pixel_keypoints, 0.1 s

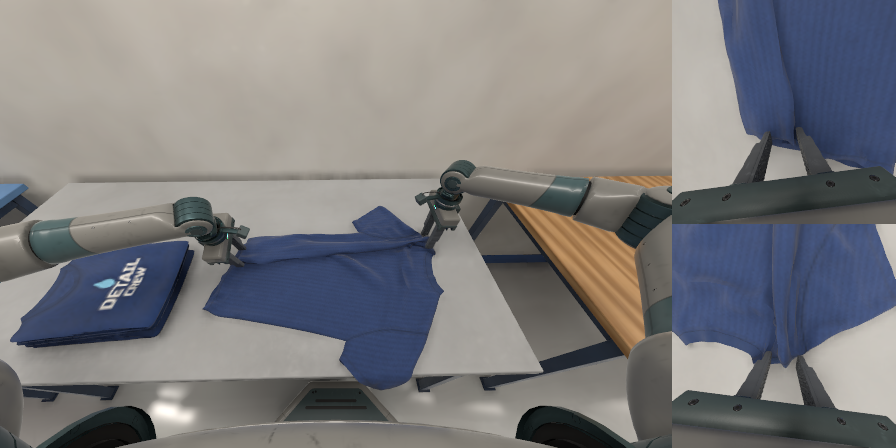R 316 50 774, -1 66 75, -2 -75 66, 45. L -305 102 715, 0 45 89, 7 89 -45, 45. Base. Head 0 48. Camera 1434, 0 -67 -75

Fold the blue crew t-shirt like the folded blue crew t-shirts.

R604476482594525484588502485 L384517482400556481403527484 E500499
